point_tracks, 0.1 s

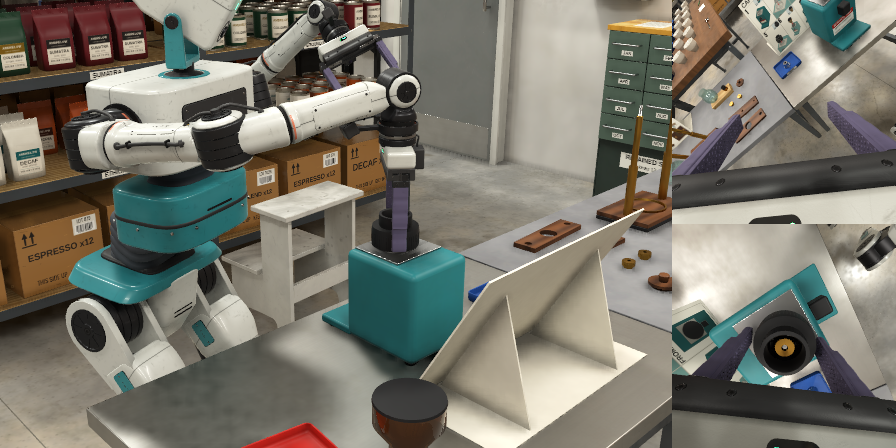R 106 17 1422, 1 93 36, -4 -36 93, 93. L 92 -312 1888, 48 80 -37, -87 47 -11, 128. Base. Camera 729, -1 -93 -36
0: (395.9, 167.6, 1.380)
1: (398.4, 244.9, 1.369)
2: (391.6, 221.4, 1.475)
10: (349.4, 53.1, 1.932)
11: (346.8, 104.3, 1.879)
12: (401.5, 75.6, 1.896)
base: (0.000, 0.000, 0.000)

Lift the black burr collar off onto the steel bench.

0: (395.9, 167.6, 1.380)
1: (395.0, 244.8, 1.370)
2: (394.7, 221.3, 1.475)
